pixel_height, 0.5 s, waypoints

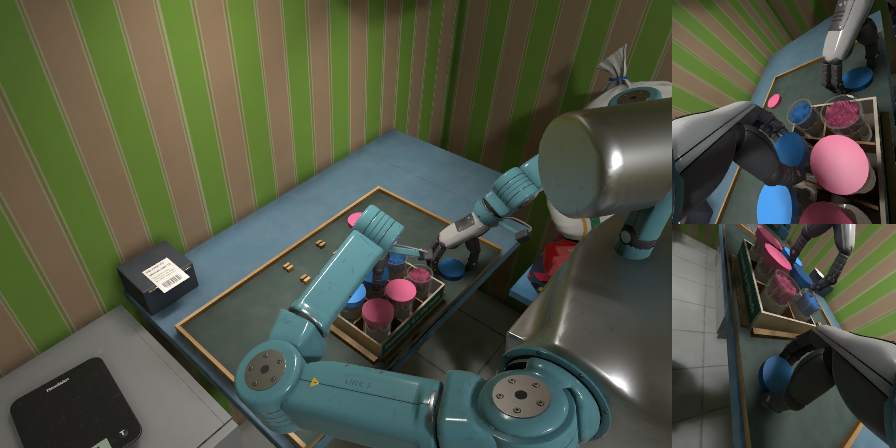R 241 795 799, 0 100 0, -100 0 -4, 57, tips 15 11 124, 22 83 125, 4 83 125. L 62 720 712, -2 100 0, 3 0 -100, 53, tips 15 -13 124, 21 -81 125, 4 -80 125. Base. Camera 824, -1 64 77, 100 2 0

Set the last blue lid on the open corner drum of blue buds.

R451264036500500500482t500509499i499494499m500496499 L374267117494500498512t500506500i500494500m500494500 B500500500
